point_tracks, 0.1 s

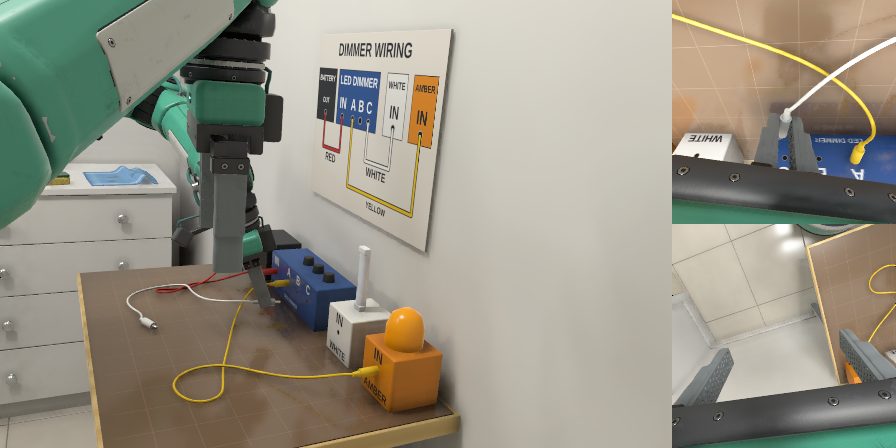R -96 7 483, -8 96 25, -29 -26 92, 110. L -118 120 970, 26 92 30, -19 -25 95, 10. Base. Camera 424, 8 -96 -25
0: (222.0, 80.7, 0.452)
1: (227.4, 256.9, 0.423)
2: (209.9, 211.9, 0.542)
10: (240.6, 229.2, 0.934)
11: (262.2, 293.0, 0.984)
12: (263.7, 299.8, 0.955)
base: (0.000, 0.000, 0.000)

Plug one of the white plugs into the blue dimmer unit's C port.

0: (222.3, 81.0, 0.452)
1: (227.6, 257.3, 0.423)
2: (210.0, 212.2, 0.542)
10: (260.1, 233.4, 0.931)
11: (279.3, 296.3, 0.983)
12: (282.9, 300.9, 0.965)
